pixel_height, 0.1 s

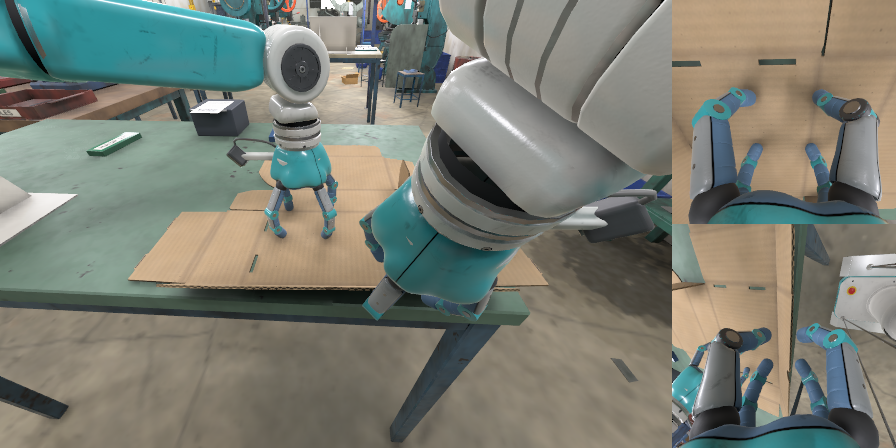R 65 183 148, 0 93 38, -71 26 -65, 42, tips 0 -27 123, 27 0 123, 0 28 123, -27 0 123. L -49 254 320, 0 100 0, -69 0 73, 82, tips 0 48 124, 47 0 123, 0 -47 123, -47 0 123. Base. Head 0 40. Camera 269, 0 64 77, 100 0 0

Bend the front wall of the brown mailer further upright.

R399283062500500500499i500500500m500500500r500500500 L304224001500500501505t500500500i505500502m500495501r503500500 B500500500
